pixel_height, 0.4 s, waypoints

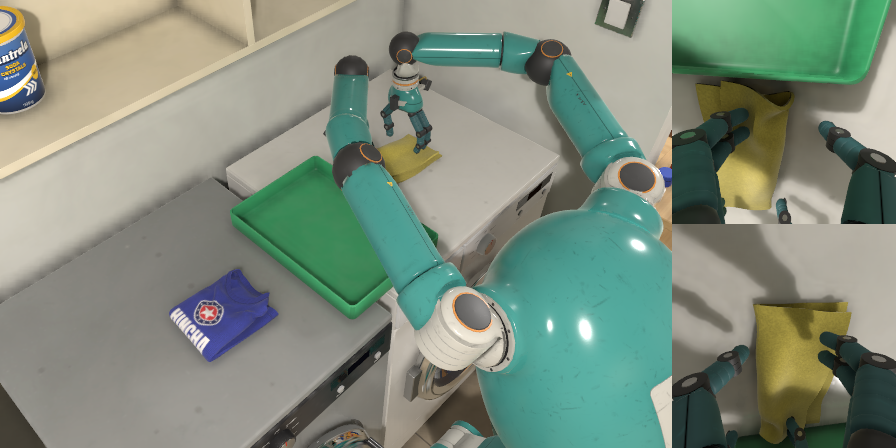R 158 966 1212, 6 100 -6, 71 -9 -70, 77, tips 0 -48 145, 12 47 147, -12 46 147. L 25 968 1137, -1 100 1, -72 -1 70, 77, tips 0 48 145, 12 -47 146, -12 -47 147. Base. Camera 1003, -1 72 69, 100 1 0

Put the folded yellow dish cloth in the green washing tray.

R404142022500500500501t500501500i500500500m500500500 L358167022493500494501t500500500i500500500m500499500
